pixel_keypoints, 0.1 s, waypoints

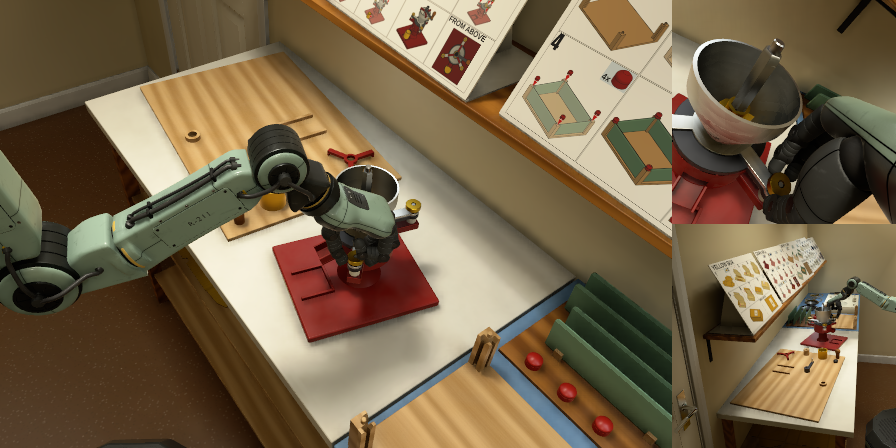R 34 48 957, -3 70 71, 98 -12 17, 23, tips 19 32 148, 31 71 150, 8 76 150, -13 48 80. Base. Camera 885, 3 -70 -71

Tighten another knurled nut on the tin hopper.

R525463500512545502527541498t502523494i498490496m499488496r500500496 B500500501
